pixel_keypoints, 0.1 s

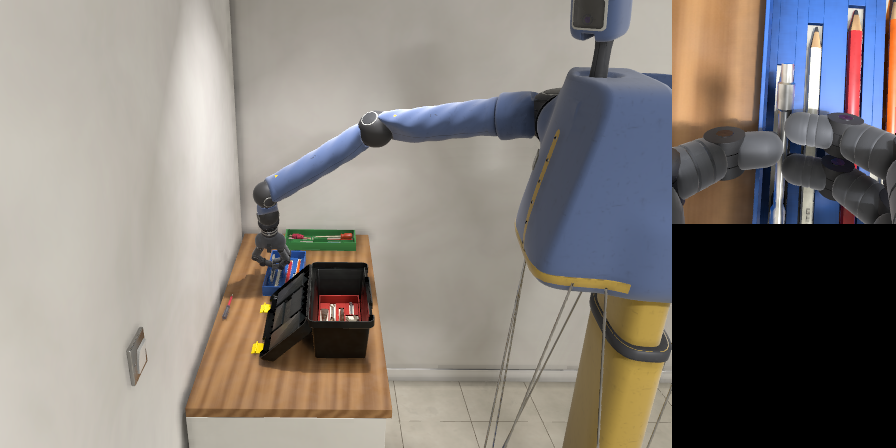R -240 156 2220, -1 72 70, 100 3 -1, 0, tips 0 -12 159, 15 10 161, -15 9 161. Base. Camera 1061, 1 -92 -39

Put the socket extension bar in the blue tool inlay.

R434527500433560500440560500t500498500i500502500m500502500 B500500500
